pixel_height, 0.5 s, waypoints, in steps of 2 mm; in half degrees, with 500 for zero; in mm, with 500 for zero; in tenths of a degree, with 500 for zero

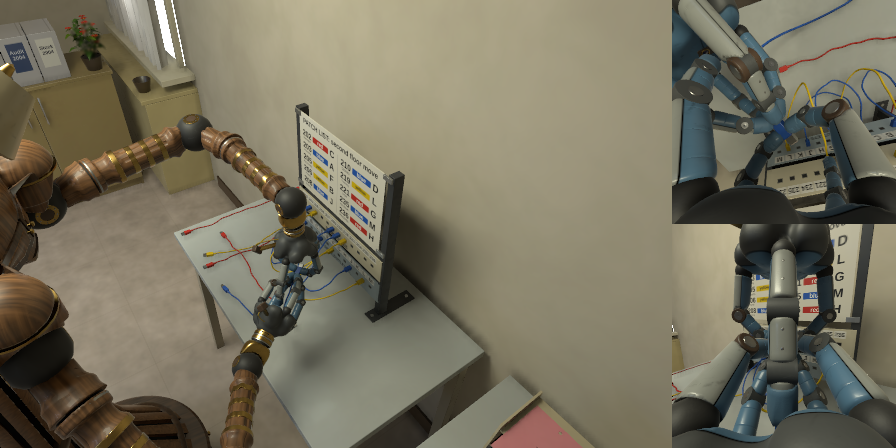R -107 1022 933, 40 -31 86, 73 67 -10, 2, tips 0 -10 177, 12 0 177, 1 12 178, -12 -1 178. L -95 1020 959, 3 100 8, -90 0 43, 9, tips 0 14 161, 116 0 177, -1 -15 161, -116 1 177. Base. Camera 2049, 1 65 76, 100 -2 0

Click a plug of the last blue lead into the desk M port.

R294278514500500500498t500506496i488500493m499487492r514501491 L298270517479500510505t500503501i500500500m500497500r500500500 B500500500
